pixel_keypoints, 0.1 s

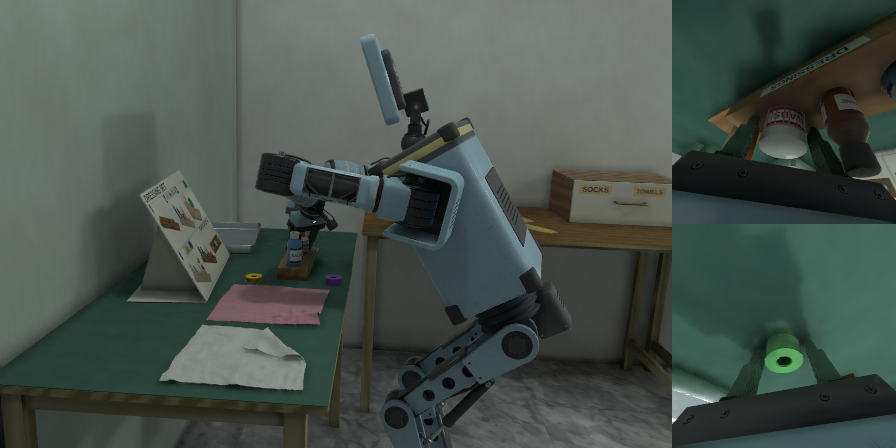R -128 42 2139, -12 99 -7, 95 10 -31, 57. L -112 68 1863, -29 82 49, -75 12 -65, 67. Base. Camera 1316, 3 -97 -22

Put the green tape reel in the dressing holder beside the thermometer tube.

R467466500456516499470518502 L473483500 B500500500
